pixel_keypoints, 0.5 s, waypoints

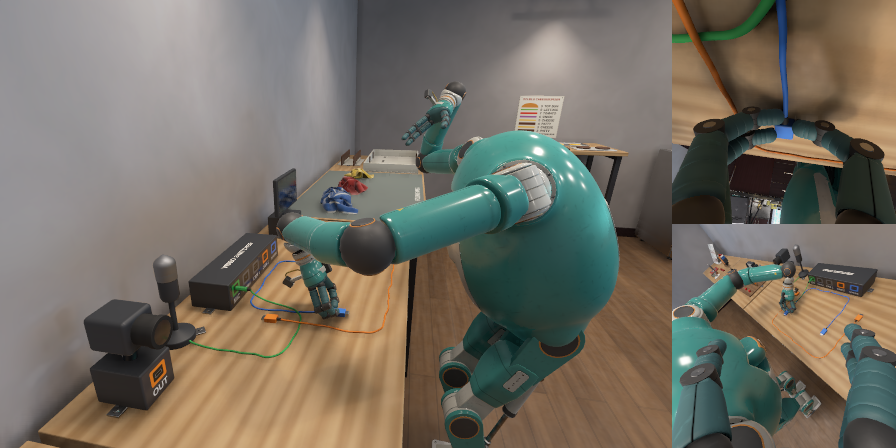R 274 -282 1133, -55 69 -47, -58 9 81, 126, tips 0 -75 146, 12 74 147, -12 74 147. L -3 217 899, 43 89 14, 19 -24 95, 11, tips 0 17 130, 12 -8 130, -12 -15 132. Base. Camera 518, 0 -94 -34

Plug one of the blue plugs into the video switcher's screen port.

R603331500 L477545529498600538499605550t500480487i500516491m500518490 B500500500
